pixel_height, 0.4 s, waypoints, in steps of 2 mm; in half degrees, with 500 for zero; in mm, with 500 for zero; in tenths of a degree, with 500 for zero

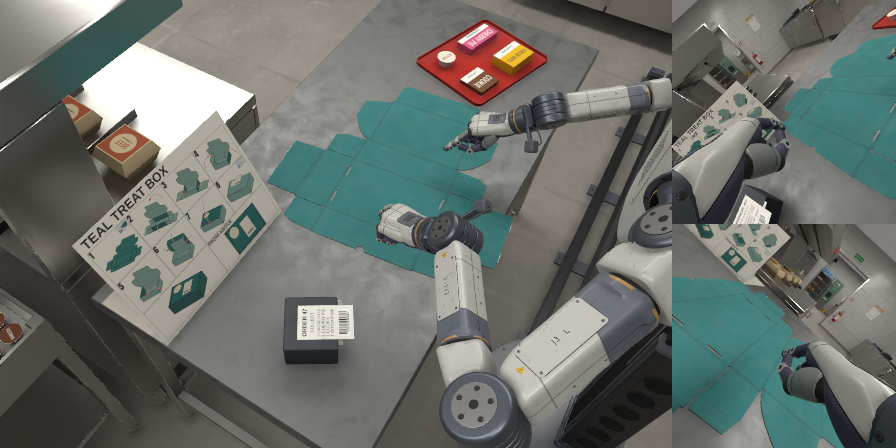R 335 1097 1007, -22 97 6, -93 -23 28, 0, tips 33 78 94, 29 107 124, 5 40 64, -10 37 59, -22 37 54. L 123 985 668, -10 99 13, 63 17 -76, 0, tips 33 -78 95, 29 -110 122, 6 -40 64, -10 -37 59, -22 -37 55. Base. Camera 2010, 0 81 58, 100 0 0

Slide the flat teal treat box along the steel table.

R469151456t500500500i501504497m500500500r500500500l500500500 L410263456505512504501t500500500i500500500m500500501r500500500l500500500 B500500500
